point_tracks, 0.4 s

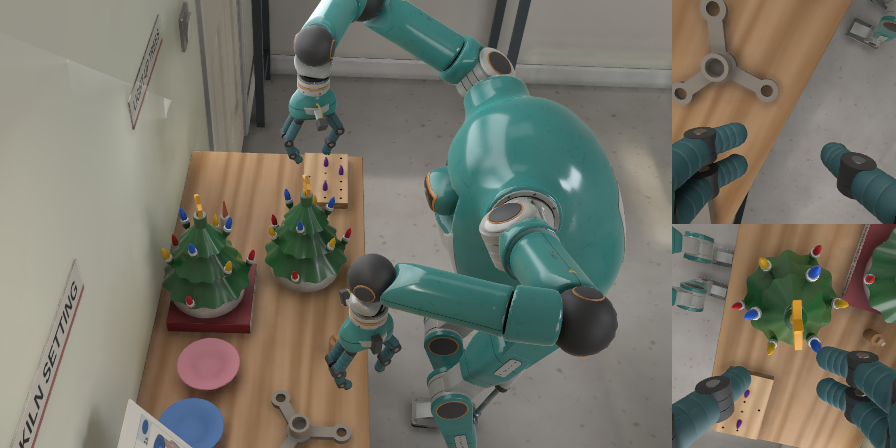R -48 -145 1524, -4 71 70, -95 18 -25, 43, tips 0 -31 146, 12 29 147, -12 29 147. L 44 246 1298, -4 71 70, 92 -26 31, 48, tips 0 33 146, 12 -32 147, -12 -32 147. Base. Camera 1282, 4 -71 -70
0: (312.0, 98.8, 1.440)
1: (325.7, 146.7, 1.531)
2: (295.2, 151.8, 1.516)
3: (0.000, -0.031, 0.146)
4: (0.012, 0.029, 0.147)
5: (-0.012, 0.029, 0.147)
10: (365.9, 325.4, 1.214)
11: (379.4, 363.4, 1.308)
12: (342.9, 376.2, 1.287)
13: (0.000, 0.033, 0.146)
14: (0.012, -0.032, 0.147)
15: (-0.012, -0.032, 0.147)
base: (0.000, 0.000, 0.000)

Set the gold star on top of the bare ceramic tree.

0: (326.6, 77.1, 1.490)
1: (340.8, 124.4, 1.582)
2: (308.1, 129.7, 1.565)
3: (0.000, -0.034, 0.146)
4: (0.012, 0.033, 0.147)
5: (-0.012, 0.033, 0.147)
10: (366.0, 324.7, 1.214)
11: (379.4, 362.9, 1.308)
12: (342.9, 375.6, 1.287)
